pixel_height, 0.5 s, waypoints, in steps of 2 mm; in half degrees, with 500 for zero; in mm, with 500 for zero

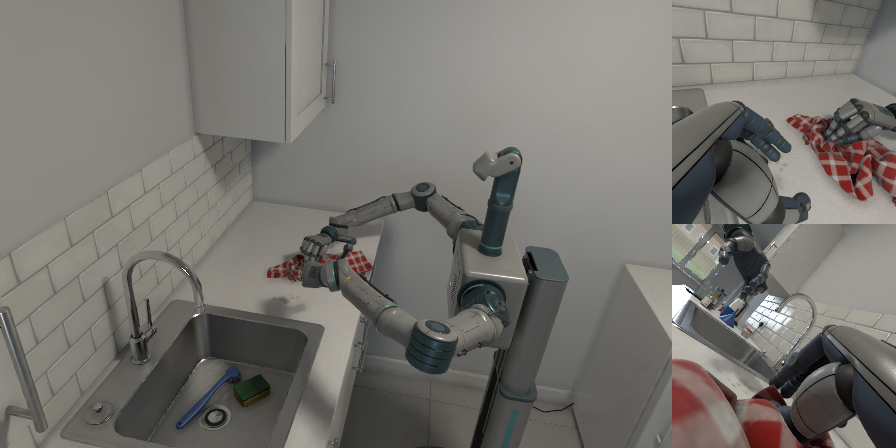R -43 912 1420, -38 71 -60, -37 -71 -60, 11, tips 16 33 122, 24 59 122, 6 59 123, -9 31 78, -19 32 70. L 1 817 1219, 26 69 67, 93 0 -37, 45, tips 15 -17 122, 21 -78 123, 4 -78 123, -13 -78 119, -27 -80 107. Camera 1881, 2 47 88, 100 -5 0

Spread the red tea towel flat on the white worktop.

R309264483500500500489t499509500i500492498m500488500r500500499l501500501 L321274532500500500501t500501500i500500500r500501501l500501500
